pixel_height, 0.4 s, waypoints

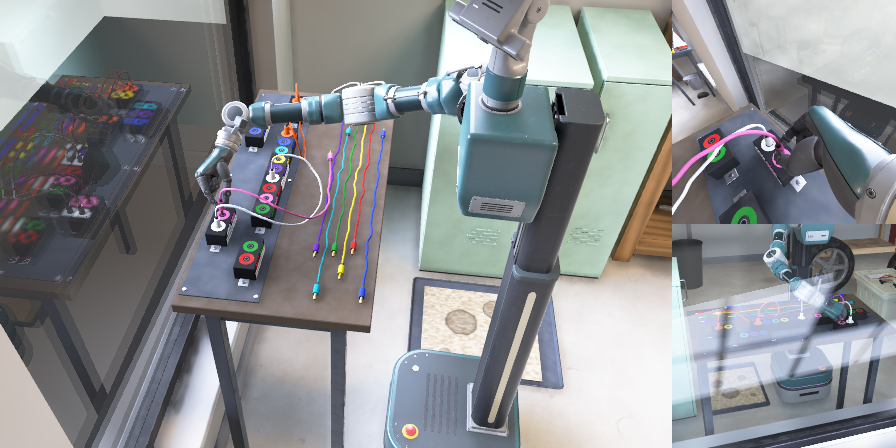R -286 1037 1178, 27 73 -62, -90 -3 -43, 2, tips 14 35 124, 16 58 126, 7 45 62, -10 43 56, -22 42 51. Base. Camera 1120, 0 69 73, 100 0 0

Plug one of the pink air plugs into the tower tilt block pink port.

R219202079500500500498t502513496i502487496m500500500r500500500l501499501 B500500500
